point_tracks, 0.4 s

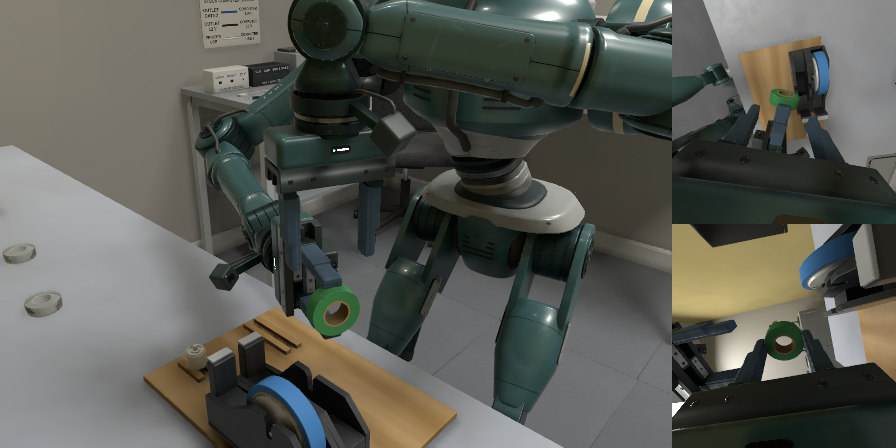R -8 82 568, 39 37 -84, 0 91 41, 49. L -5 24 536, 0 91 41, -92 16 -35, 66. Base. Camera 466, 0 -91 -41
0: (289.9, 254.1, 0.668)
1: (327.5, 273.4, 0.554)
2: (327.9, 330.8, 0.582)
10: (329.2, 126.6, 0.487)
11: (287.7, 255.4, 0.521)
12: (369.1, 240.0, 0.552)
base: (0.000, 0.000, 0.000)

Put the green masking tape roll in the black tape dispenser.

0: (290.0, 253.9, 0.668)
1: (327.6, 277.9, 0.556)
2: (328.0, 326.9, 0.580)
10: (329.7, 135.7, 0.489)
11: (288.3, 263.3, 0.523)
12: (369.5, 247.7, 0.553)
